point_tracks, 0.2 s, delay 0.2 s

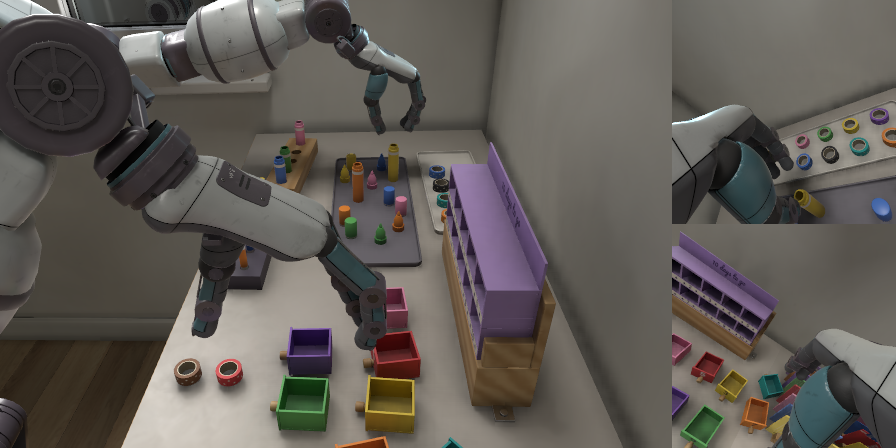R -46 85 469, 4 84 55, 100 -2 -4, 119, tips 21 -14 152, 30 130 154, 6 130 155. L 117 -204 1066, 7 83 56, -96 21 -20, 35, tips 21 -30 153, 33 -86 155, 9 -86 155. Base. Camera 554, -4 -84 -55
0: (267.9, 202.7, 0.403)
1: (205.5, 319.6, 0.472)
2: (361.4, 317.5, 0.466)
3: (0.021, -0.014, 0.152)
4: (0.030, 0.130, 0.154)
5: (0.006, 0.130, 0.155)
10: (392.6, 62.5, 1.000)
11: (380.3, 124.3, 1.061)
12: (406.0, 119.5, 1.072)
13: (0.021, -0.030, 0.153)
14: (0.033, -0.086, 0.155)
15: (0.009, -0.086, 0.155)
base: (0.000, 0.000, 0.000)

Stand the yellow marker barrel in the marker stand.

0: (267.9, 202.8, 0.403)
1: (205.5, 319.7, 0.472)
2: (361.4, 317.6, 0.466)
10: (392.4, 85.5, 1.022)
11: (382.6, 144.2, 1.085)
12: (403.2, 140.2, 1.094)
13: (0.022, -0.035, 0.153)
14: (0.033, -0.082, 0.154)
15: (0.009, -0.082, 0.154)
